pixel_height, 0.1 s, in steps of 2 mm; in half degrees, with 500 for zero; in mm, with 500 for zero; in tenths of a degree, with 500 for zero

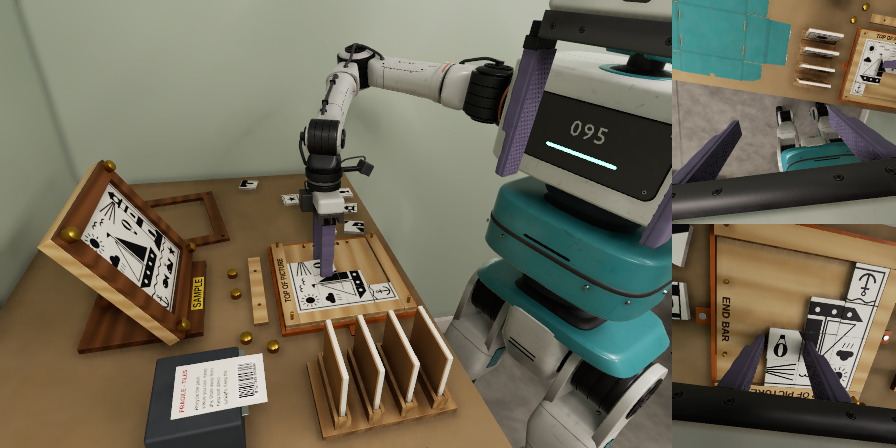R -4 500 646, 2 100 -9, 24 -9 -97, 57. L 220 154 314, 0 100 0, -52 0 86, 128. Base. Camera 1391, 2 53 85, 100 -5 0

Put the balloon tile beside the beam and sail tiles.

R322261445500500500505 L573191619 B500500500
